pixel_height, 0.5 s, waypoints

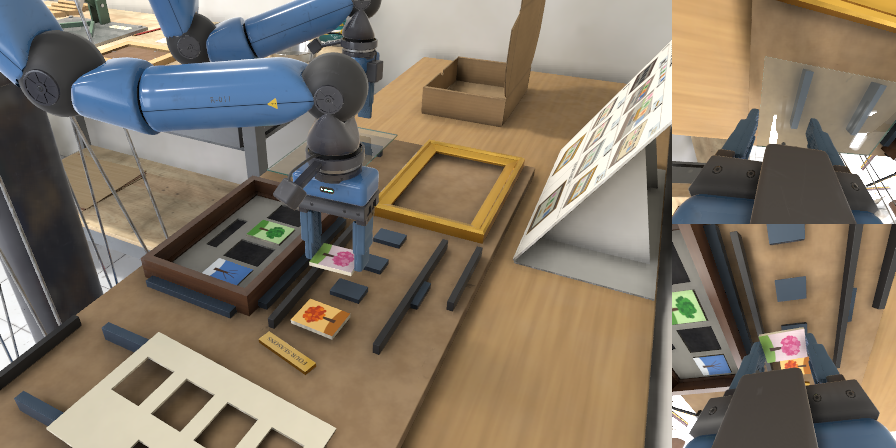R -5 435 599, 0 100 0, 91 0 -41, 59. L 34 436 1059, -4 100 -7, -47 -8 -88, 69. Base. Camera 515, -1 55 84, 100 2 0

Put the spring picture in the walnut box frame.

R299201080501506496492 L355116078 B500500500
